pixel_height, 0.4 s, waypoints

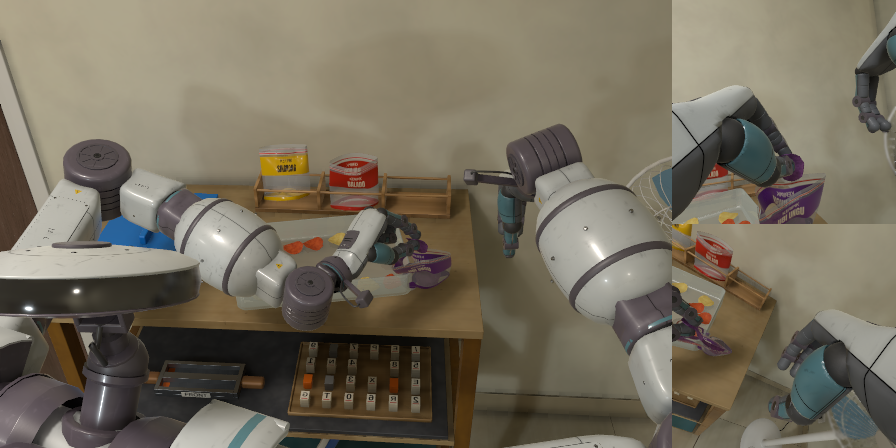R 272 720 965, 0 100 0, 18 0 98, 41, tips 22 28 154, 30 89 154, 6 88 154. L 109 767 1028, 74 48 47, -6 74 -67, 0, tips 22 -49 153, 25 -67 154, 9 -55 82. Camera 947, -2 58 82, 100 4 0

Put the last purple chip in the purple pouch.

R508235227500500500499t500500500i500500500m500499500 L411240179500483500500t501495499i500505499m500500501
